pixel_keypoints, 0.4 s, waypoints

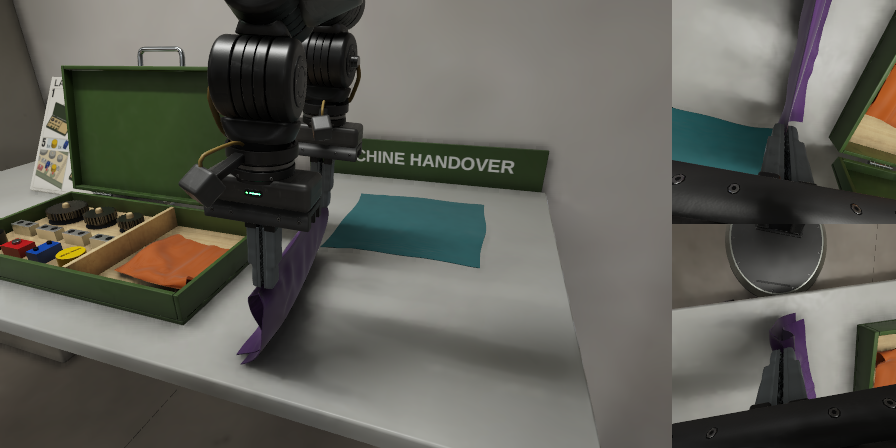R -78 56 470, -5 90 44, -97 -15 20, 2. L -23 -41 675, -5 90 44, -97 -15 20, 3. Base. Camera 367, -2 -91 -42

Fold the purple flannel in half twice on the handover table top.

R451444501462597500439591501 L503363501491473502508475500 B500500500
